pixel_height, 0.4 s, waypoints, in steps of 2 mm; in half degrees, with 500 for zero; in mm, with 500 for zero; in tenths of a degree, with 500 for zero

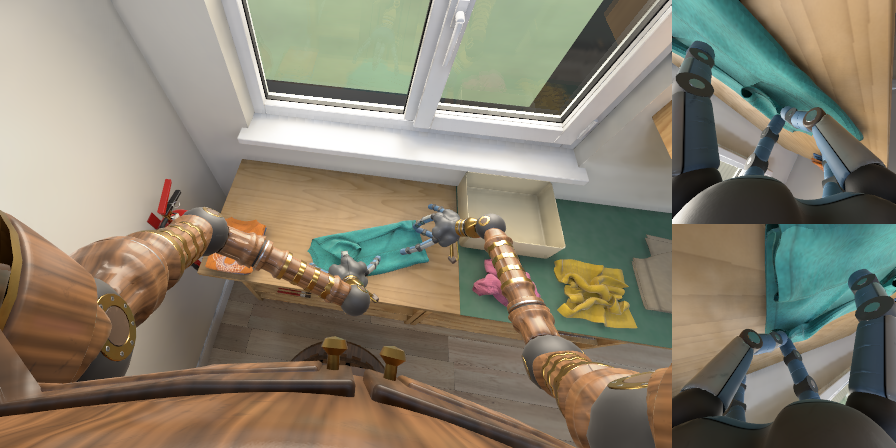R 311 1016 522, -54 75 37, -62 -66 42, 0, tips 0 -7 177, 115 0 177, -4 6 182, -116 0 177. L 29 1011 383, -7 75 66, 9 66 -74, 0, tips 0 7 179, 121 0 176, 0 -11 180, -116 0 177. Base. Camera 1896, 0 88 47, 100 0 0

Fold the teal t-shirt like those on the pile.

R418230440500500501500t500523483i500500500m503458467r500500500 L343264442501500500500t500472481i500500500m500541469r500500500 B500500500
